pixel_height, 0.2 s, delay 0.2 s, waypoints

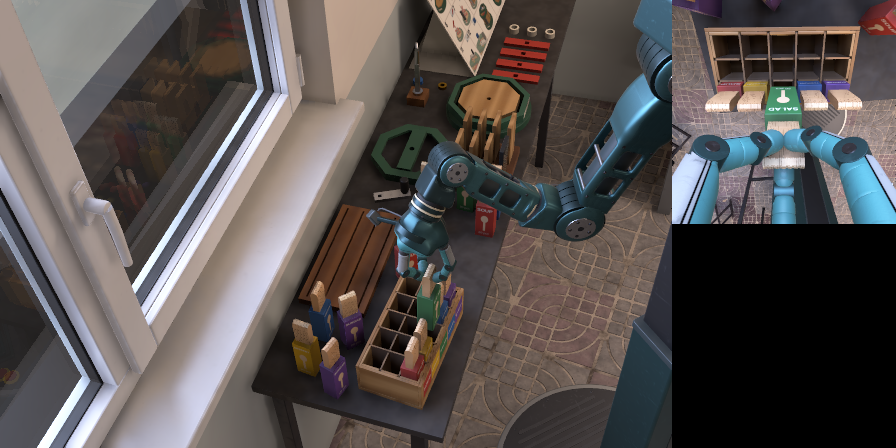R 52 1255 1026, 3 100 -1, 82 -2 58, 10, tips 0 -9 149, 7 4 150, -20 11 153. Base. Camera 1527, -7 73 68, 100 9 0

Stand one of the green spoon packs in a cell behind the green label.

R423278250500500499490t499504498i488496493m519489490 B500500500
